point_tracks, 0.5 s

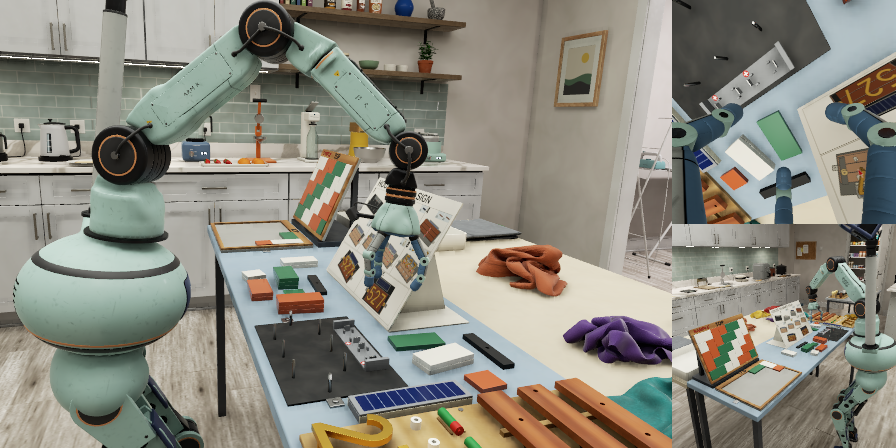R 102 107 993, -14 98 11, 70 2 71, 92, tips 0 -54 147, 47 27 147, -47 27 147. Base. Camera 1232, 3 -98 -21
0: (396.0, 217.4, 0.979)
1: (368.0, 278.9, 0.953)
2: (403.6, 275.7, 1.033)
3: (0.000, -0.054, 0.147)
4: (0.047, 0.027, 0.147)
5: (-0.047, 0.027, 0.147)
base: (0.000, 0.000, 0.000)

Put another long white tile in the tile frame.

0: (443.2, 262.6, 0.878)
1: (406.9, 329.8, 0.862)
2: (452.7, 326.3, 0.924)
